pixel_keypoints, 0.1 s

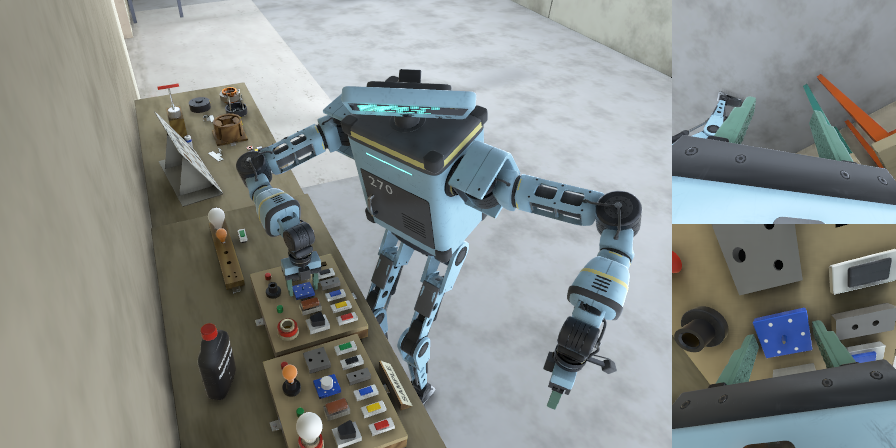R -102 199 1645, 2 78 63, 94 -22 25, 68. L 540 411 1304, 3 78 62, -51 55 -67, 68. Base. Camera 1258, -2 -78 -63

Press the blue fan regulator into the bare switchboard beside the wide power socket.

R464552500452601500481588501 L730703500713769500722728500 B500500500
